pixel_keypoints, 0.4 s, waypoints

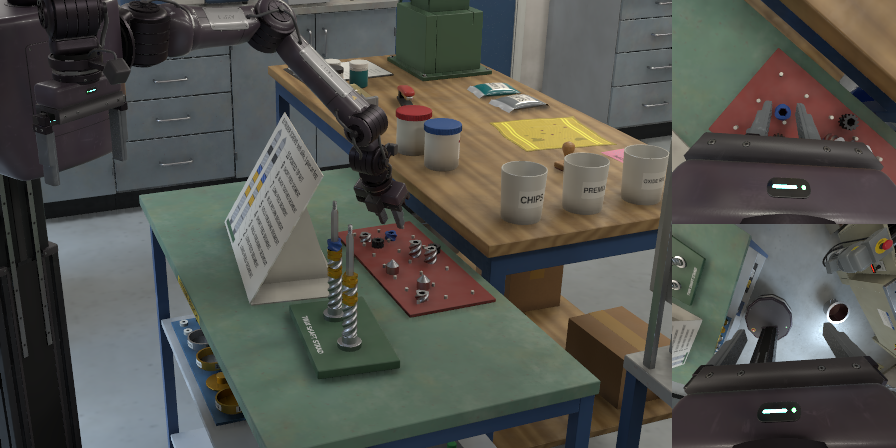R -341 -83 1331, 0 92 40, -58 33 -75, 110. L 126 -9 2193, 28 62 73, 83 23 -51, 34. Base. Camera 924, 0 -92 -40

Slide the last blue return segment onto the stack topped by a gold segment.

R242280500287388500214429500 L540458505564513505543505505 B500500500
